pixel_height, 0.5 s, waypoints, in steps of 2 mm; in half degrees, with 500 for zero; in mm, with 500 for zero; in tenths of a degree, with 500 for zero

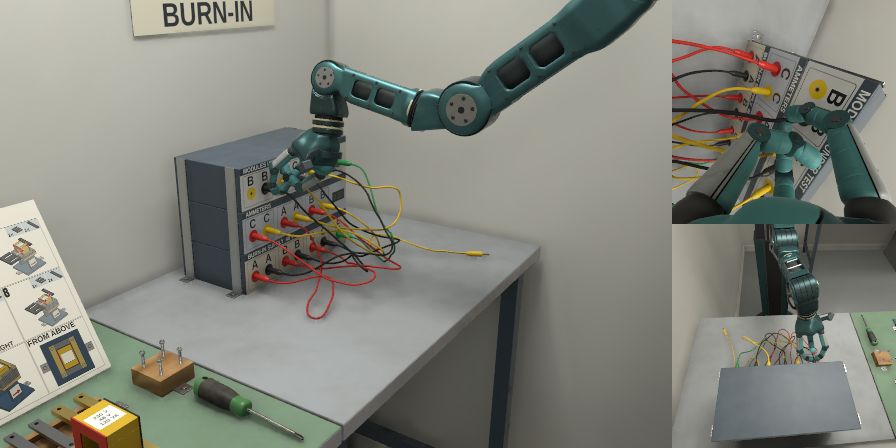R -110 383 1266, -62 75 22, -55 -62 56, 17, tips 0 30 106, 9 5 149, -9 5 149. Base. Camera 1441, 0 34 94, 100 1 0

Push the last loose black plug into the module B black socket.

R274188530501500501503t500500500i480488485m520488485 B500500500
